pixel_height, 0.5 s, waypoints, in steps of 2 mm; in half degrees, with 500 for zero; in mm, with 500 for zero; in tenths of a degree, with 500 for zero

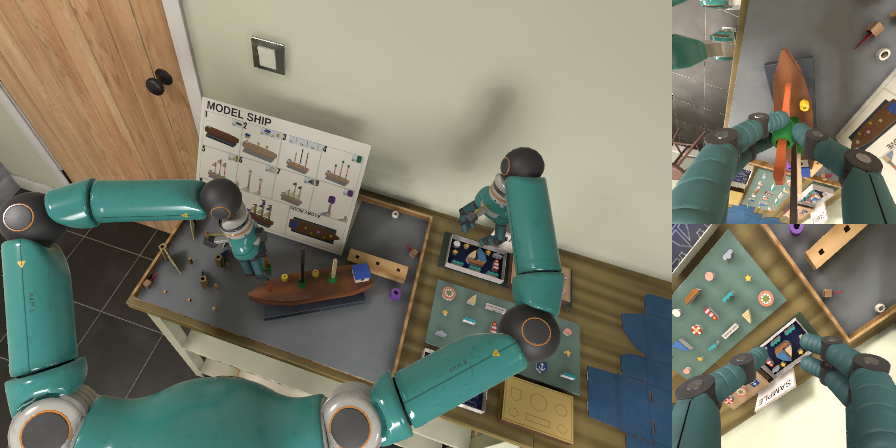R 389 794 519, 0 100 1, -57 -1 82, 29, tips 0 -24 145, 12 23 147, -12 23 147. L -96 829 431, 25 97 -5, 1 5 100, 7, tips 0 15 145, 12 -3 146, -12 -15 147. Base. Camera 1839, 6 83 55, 100 -8 0

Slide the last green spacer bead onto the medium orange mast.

R476231523500500500501t500500500i500501500m500500500 L265283460501500499493t500492497i500500500m500514495 B500501499
